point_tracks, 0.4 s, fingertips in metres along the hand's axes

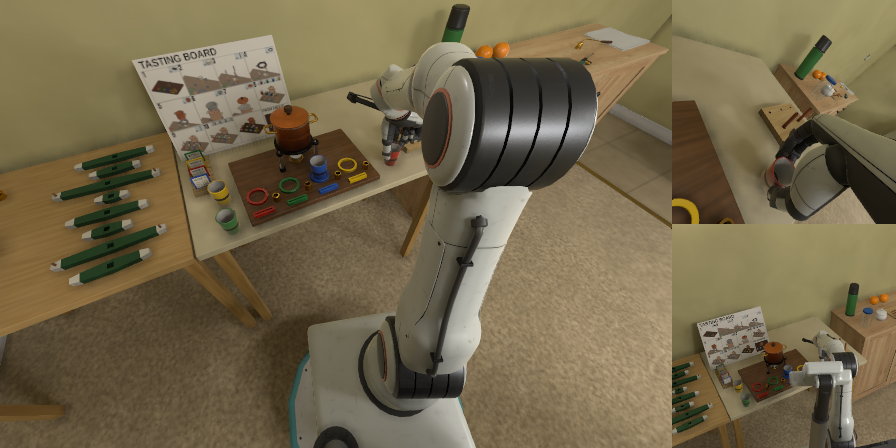R 184 -242 855, 1 57 82, 55 -68 48, 43, tips 21 33 176, 34 97 178, 9 98 178, -14 57 87, -30 57 78. Base. Camera 614, 0 -57 -82
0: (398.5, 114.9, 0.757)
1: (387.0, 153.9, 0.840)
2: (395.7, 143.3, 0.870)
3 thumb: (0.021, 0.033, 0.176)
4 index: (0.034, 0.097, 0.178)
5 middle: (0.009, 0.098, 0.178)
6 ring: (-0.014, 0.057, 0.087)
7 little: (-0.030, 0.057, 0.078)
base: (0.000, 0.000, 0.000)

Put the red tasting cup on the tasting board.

0: (399.0, 111.7, 0.749)
1: (388.4, 150.1, 0.836)
2: (395.2, 142.0, 0.859)
3 thumb: (0.022, 0.046, 0.174)
4 index: (0.033, 0.091, 0.177)
5 middle: (0.008, 0.092, 0.176)
6 ring: (-0.014, 0.058, 0.082)
7 little: (-0.030, 0.058, 0.074)
